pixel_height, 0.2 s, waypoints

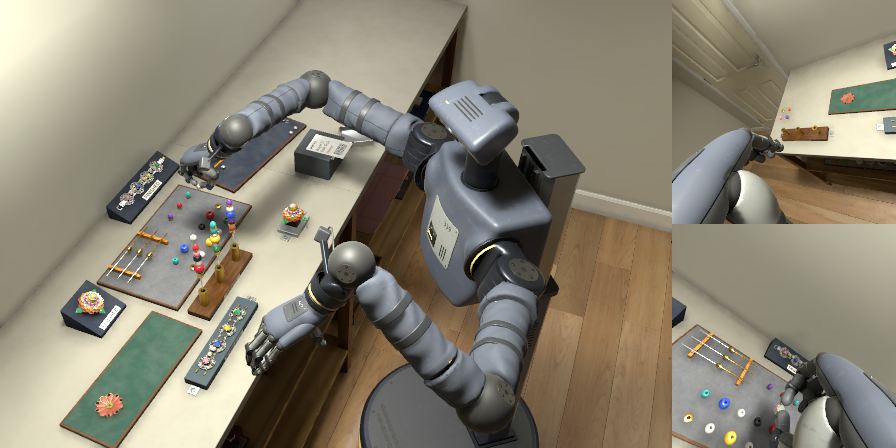R -318 1202 1379, -3 100 2, -90 -4 43, 1, tips 18 34 106, 19 56 108, 7 45 64, -10 42 58, -21 41 53. L -73 1046 782, 0 100 0, 96 0 28, 96, tips 15 12 123, 21 -106 124, 4 -106 125, -13 -107 122, -28 -104 102. Base. Camera 1420, 1 69 72, 100 -1 0

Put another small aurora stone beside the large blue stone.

R189209237500504500499t501504498i500498499m500499503r501499501l500500502 L287349374500500500500 B500500500
